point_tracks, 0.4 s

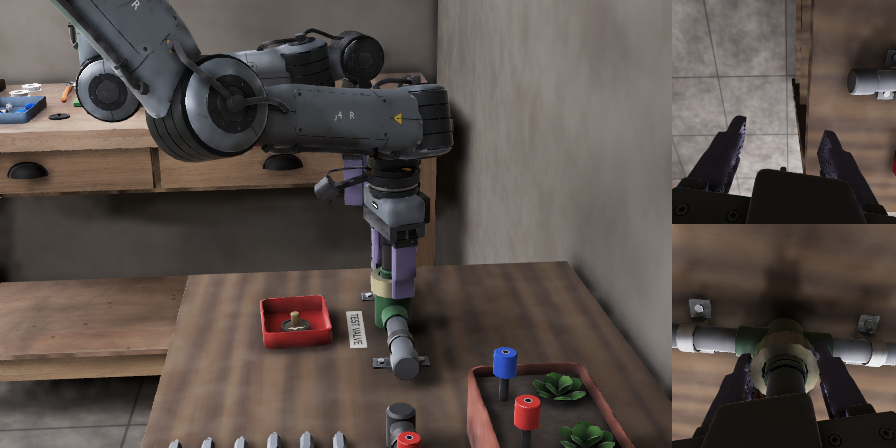R 76 73 1205, 2 94 34, 32 32 -89, 57. L 34 -55 1423, 2 94 34, -16 34 -93, 70. Base. Camera 555, -2 -94 -34
0: (392.4, 192.5, 1.164)
1: (381.8, 267.7, 1.239)
2: (403.5, 289.2, 1.171)
10: (355.7, 113.3, 1.382)
11: (352.8, 197.1, 1.381)
12: (360.7, 179.7, 1.465)
base: (0.000, 0.000, 0.000)

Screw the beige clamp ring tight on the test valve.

0: (391.6, 192.7, 1.164)
1: (391.7, 264.9, 1.248)
2: (391.5, 292.6, 1.162)
10: (355.4, 113.5, 1.382)
11: (352.5, 197.3, 1.381)
12: (360.5, 179.9, 1.465)
